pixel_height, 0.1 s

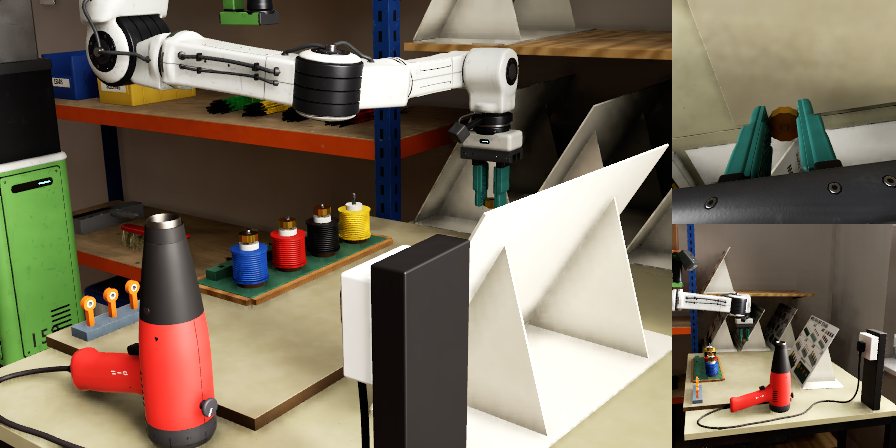R 260 381 1435, 1 100 0, -79 1 61, 26. Base. Camera 484, -1 28 96, 100 3 0

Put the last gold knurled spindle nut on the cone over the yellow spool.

R472185127500465501474 B500500500
